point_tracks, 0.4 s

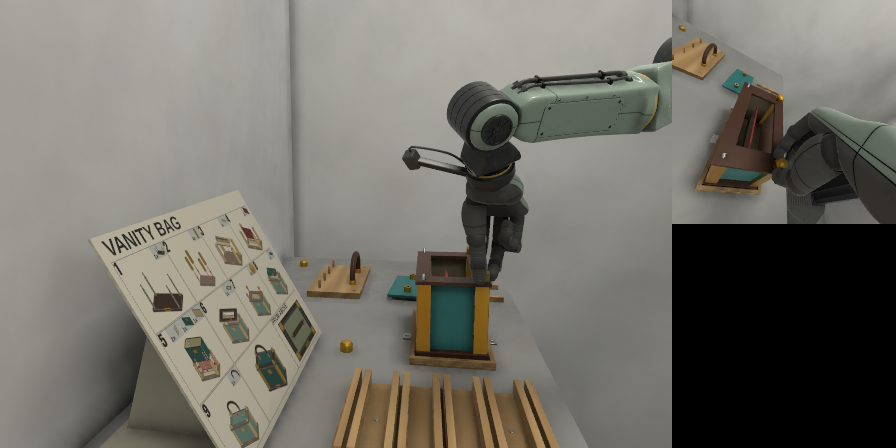R 228 72 799, -1 98 18, 52 -15 84, 11, tips 19 41 149, 31 72 149, 8 70 149, -13 52 67. Base. Camera 373, -1 -98 -18
0: (486.9, 192.1, 0.777)
1: (479.3, 271.5, 0.786)
2: (485.0, 267.0, 0.812)
3: (0.019, 0.041, 0.149)
4: (0.031, 0.072, 0.149)
5: (0.008, 0.070, 0.149)
6: (-0.013, 0.052, 0.067)
base: (0.000, 0.000, 0.000)

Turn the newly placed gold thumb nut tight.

0: (486.7, 191.4, 0.778)
1: (479.7, 270.8, 0.786)
2: (484.4, 266.0, 0.814)
3: (0.018, 0.040, 0.149)
4: (0.032, 0.072, 0.149)
5: (0.008, 0.071, 0.149)
